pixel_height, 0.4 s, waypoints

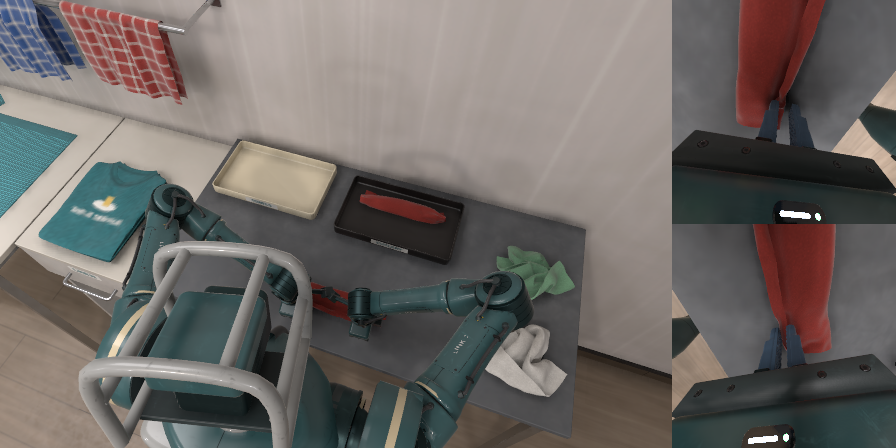R 48 1103 429, 8 98 19, 28 -21 94, 9. L -121 1103 484, 7 98 20, -27 22 -94, 16. Base. Camera 1122, -2 83 56, 100 3 0

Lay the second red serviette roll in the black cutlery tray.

R364323018500500500502 L301304018501500499495 B500500500
